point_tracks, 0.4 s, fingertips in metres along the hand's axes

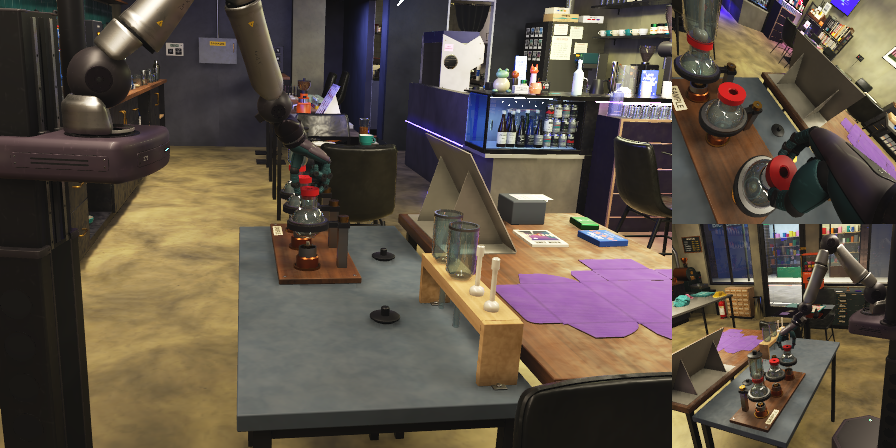R -68 -85 1585, -7 95 30, 80 -13 58, 43, tips 15 18 124, 23 76 125, 6 77 125, -10 41 60, -21 41 54. Base. Camera 544, 3 -97 -26
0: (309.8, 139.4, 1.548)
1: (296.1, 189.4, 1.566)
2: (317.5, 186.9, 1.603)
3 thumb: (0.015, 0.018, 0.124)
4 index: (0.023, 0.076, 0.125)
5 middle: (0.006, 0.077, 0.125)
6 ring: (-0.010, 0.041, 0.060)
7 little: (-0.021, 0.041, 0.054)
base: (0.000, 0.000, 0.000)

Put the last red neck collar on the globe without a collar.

0: (309.5, 141.3, 1.549)
1: (295.1, 191.3, 1.566)
2: (318.1, 188.5, 1.605)
3 thumb: (0.015, 0.015, 0.124)
4 index: (0.023, 0.080, 0.125)
5 middle: (0.006, 0.080, 0.125)
6 ring: (-0.010, 0.041, 0.059)
7 little: (-0.021, 0.041, 0.053)
